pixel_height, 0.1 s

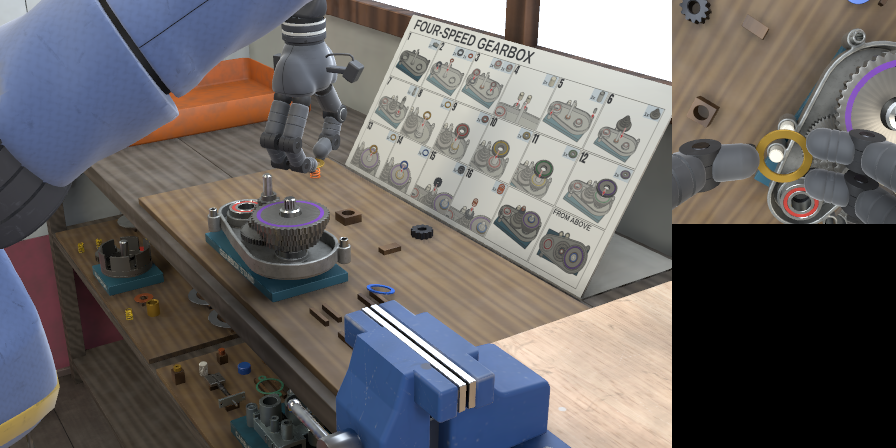R -47 451 1251, 1 100 1, -52 2 -85, 30, tips 0 -28 159, 15 24 160, -15 25 160. Base. Camera 597, -1 40 92, 100 2 0

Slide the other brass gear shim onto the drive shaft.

R295169159498500501485t500506497i500495498m500494498 B500500500
